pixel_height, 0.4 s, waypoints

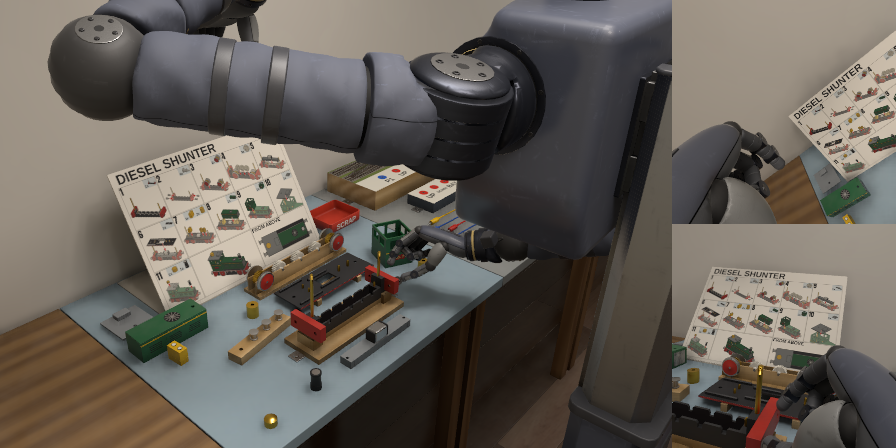R 127 690 1089, -72 67 -15, -60 -50 63, 13, tips 15 27 124, 15 67 126, 6 43 74, -10 40 66, -21 40 58. L -153 270 939, -4 100 -4, 74 0 -67, 51, tips 15 1 125, 15 -88 126, 6 -43 75, -10 -40 66, -22 -39 60. Base. Camera 774, 0 48 88, 100 0 0

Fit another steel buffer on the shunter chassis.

R404237134502496482499t500500500i500500500m500500500r500500500l500499501 L240121434488505511476t500483500i500519500m500499500r500500500l500500500 B500500500
